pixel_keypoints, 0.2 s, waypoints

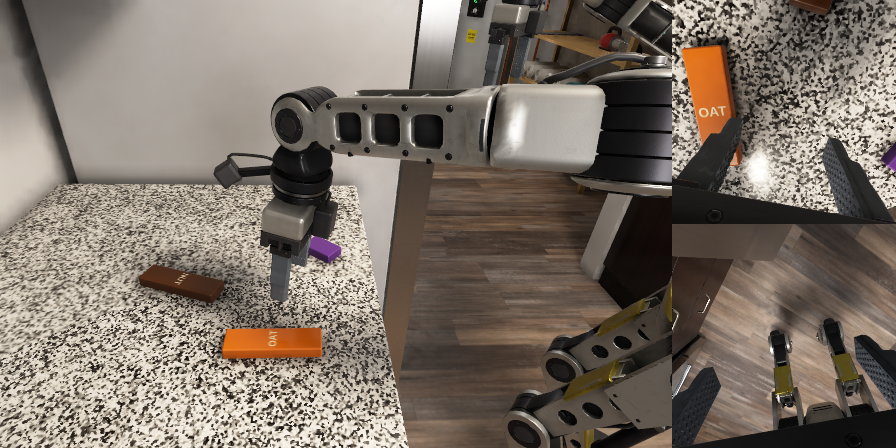R 317 -280 814, -3 85 52, 67 -37 65, 110. L -60 64 563, -15 83 54, 26 -49 83, 66. Camera 416, 3 -85 -52

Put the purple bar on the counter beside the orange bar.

R682172500 L476426571476515562450563575
